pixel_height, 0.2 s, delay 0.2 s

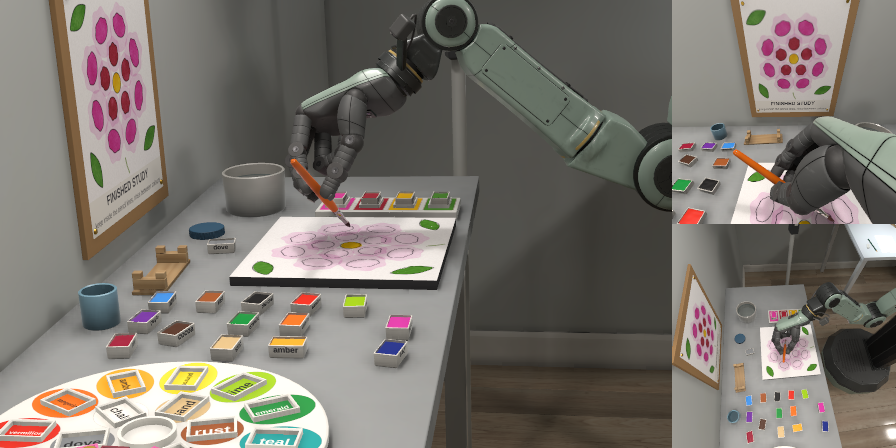R -39 323 1239, -23 82 -52, -89 4 45, 6, tips 20 43 149, 31 66 150, 8 68 150, -14 52 68. Camera 425, -2 29 96, 100 5 0

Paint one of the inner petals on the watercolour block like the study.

R322196090500500500494t504517495i497489496m499494498r500500500
